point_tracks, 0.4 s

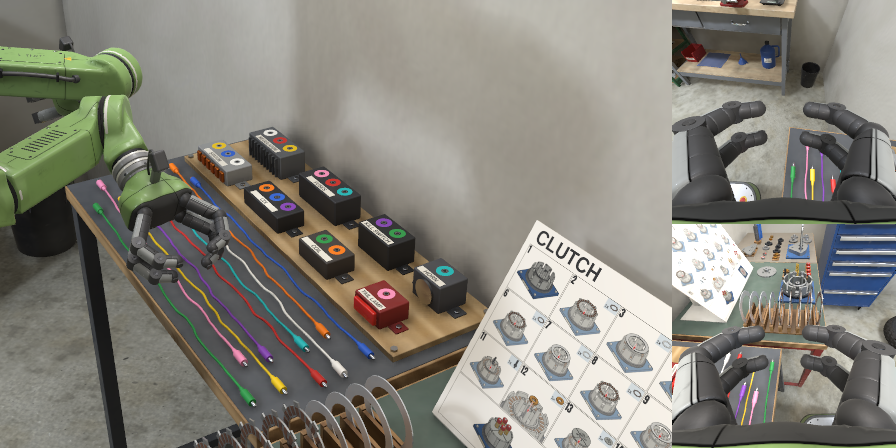R -179 57 1226, 54 77 -35, -79 32 -53, 36, tips 18 -26 131, 18 26 130, -18 26 130, -18 -26 130. L -481 -212 1664, -55 4 83, 78 -32 53, 36, tips 18 26 131, 18 -26 130, -18 -26 130, -18 26 130. Base. Camera 904, 1 -85 -52
0: (151.0, 196.2, 1.268)
1: (214.0, 259.7, 1.241)
2: (176.0, 274.7, 1.211)
3: (0.018, -0.026, 0.131)
4: (0.018, 0.026, 0.130)
5: (-0.018, 0.026, 0.130)
6: (-0.018, -0.026, 0.130)
10: (81.4, 90.5, 1.563)
11: (73.9, 97.2, 1.679)
12: (43.5, 105.3, 1.649)
13: (0.018, 0.026, 0.131)
14: (0.018, -0.026, 0.130)
15: (-0.018, -0.026, 0.130)
16: (-0.018, 0.026, 0.130)
base: (0.000, 0.000, 0.000)

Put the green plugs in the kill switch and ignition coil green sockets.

0: (153.4, 196.3, 1.270)
1: (216.2, 259.7, 1.243)
2: (178.3, 274.6, 1.213)
3: (0.018, -0.026, 0.130)
4: (0.018, 0.026, 0.131)
5: (-0.018, 0.026, 0.131)
6: (-0.018, -0.026, 0.131)
10: (83.6, 90.9, 1.566)
11: (76.0, 97.5, 1.681)
12: (45.5, 105.6, 1.651)
base: (0.085, -0.005, -0.088)
